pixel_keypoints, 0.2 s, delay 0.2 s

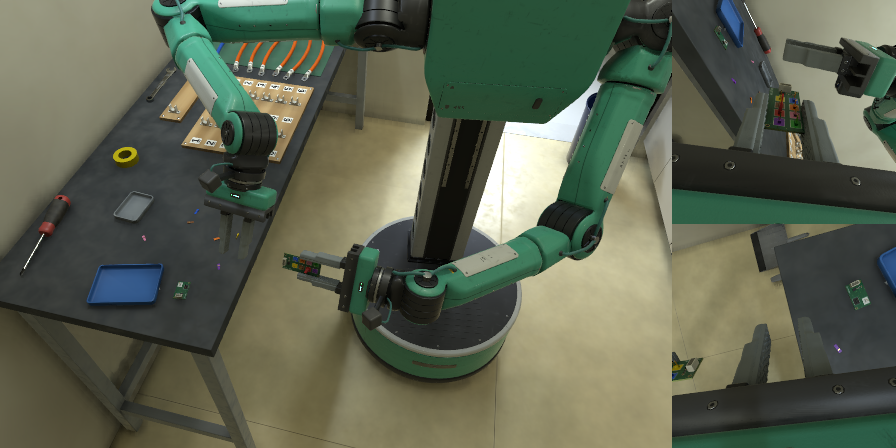R -182 44 884, -20 92 35, -95 -27 18, 26. L -53 74 882, -95 -23 21, 15 -93 -35, 29. Camera 1679, 0 -65 -76

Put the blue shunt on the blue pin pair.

R375410571382499587361489586 L534587500470553505469568494
